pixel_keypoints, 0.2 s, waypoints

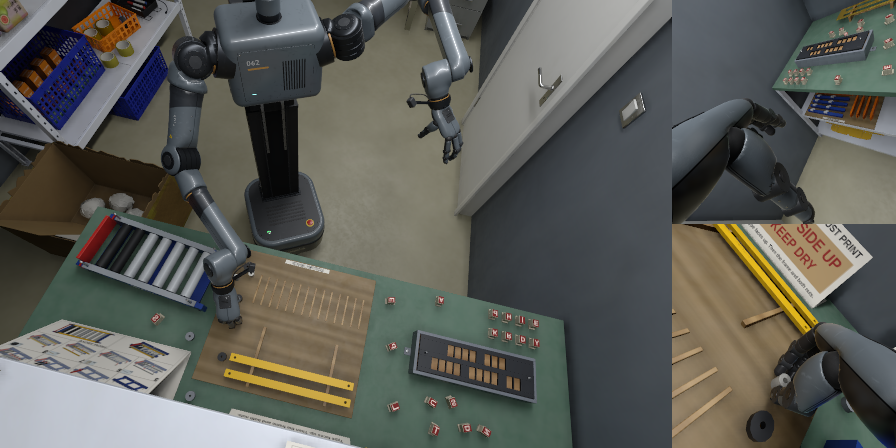R -321 292 1108, -9 43 90, 13 90 -41, 12, tips 17 31 123, 25 61 124, 6 59 124, -13 40 66. L 318 -249 1099, -9 43 90, -67 -69 26, 96, tips 17 13 122, 29 -106 123, 6 -107 125, -18 -107 121. Base. Camera 1178, 9 -43 -90

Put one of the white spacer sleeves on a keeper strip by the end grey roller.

R394620494401627492401637497t501507499i500498500m500498499r500500497 L612344500 B500500500
